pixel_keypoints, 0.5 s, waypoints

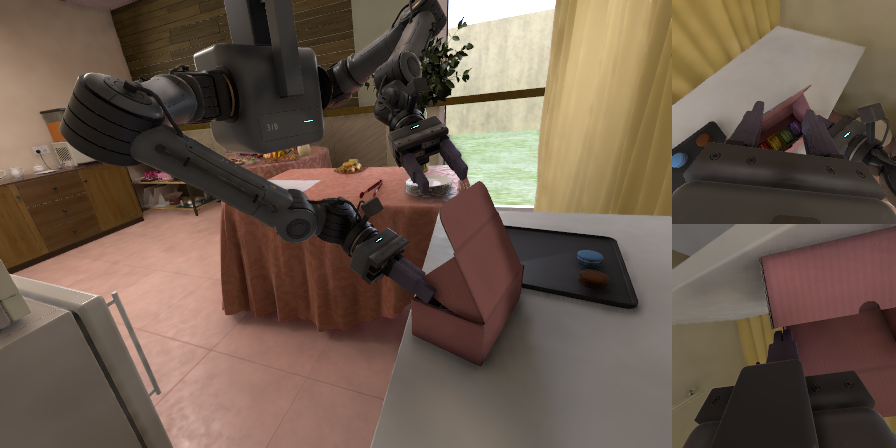R 144 104 479, 71 53 -45, 67 -34 66, 1. L 175 -78 503, 26 76 -60, -94 34 3, 55. Base. Camera 1184, -11 -92 -37

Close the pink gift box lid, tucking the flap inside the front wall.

R532533501587601505592593499 L602340367592434396646409335 B500500500
